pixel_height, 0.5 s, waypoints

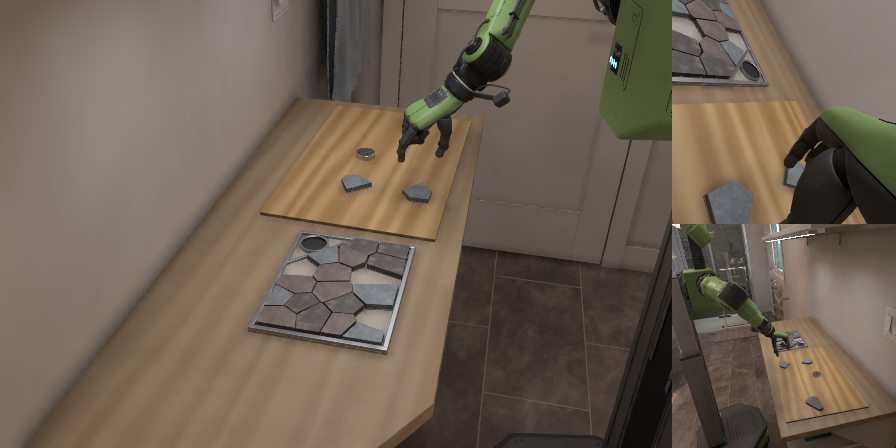R 171 630 1274, -8 98 19, -95 -2 -31, 44, tips 15 7 124, 15 87 125, 7 44 74, -10 40 66. Base. Camera 732, 0 53 85, 100 -1 0

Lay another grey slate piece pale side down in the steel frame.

R417188022500500500501t500500500i500500500m500500500r500500500
